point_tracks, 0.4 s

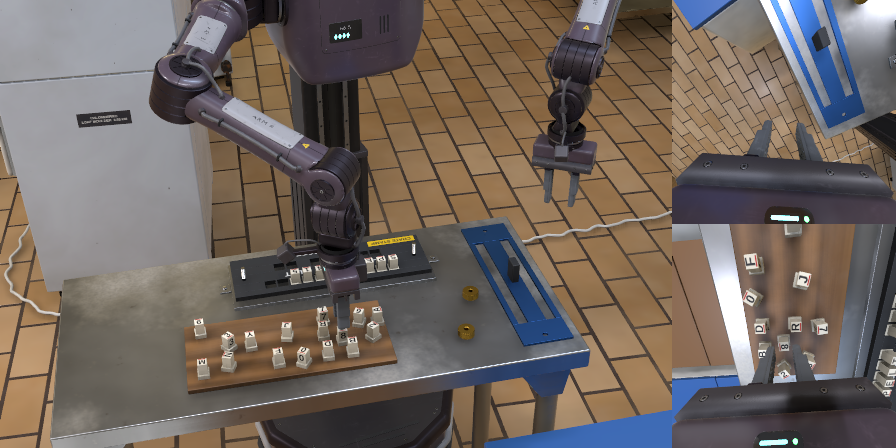R 10 159 1654, 5 83 55, -20 -53 82, 24. L 432 -51 1846, 4 83 55, -92 -18 34, 34. Base. Camera 1118, -4 -83 -55
0: (337.4, 258.4, 1.587)
1: (343.2, 322.6, 1.636)
2: (337.9, 307.0, 1.672)
10: (564.5, 141.8, 1.779)
11: (544.9, 194.0, 1.855)
12: (572.9, 198.8, 1.836)
base: (0.000, 0.000, 0.000)

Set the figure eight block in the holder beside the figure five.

0: (338.2, 269.9, 1.600)
1: (343.9, 333.3, 1.648)
2: (338.6, 317.6, 1.684)
10: (564.7, 142.0, 1.779)
11: (545.0, 194.3, 1.855)
12: (573.1, 199.1, 1.836)
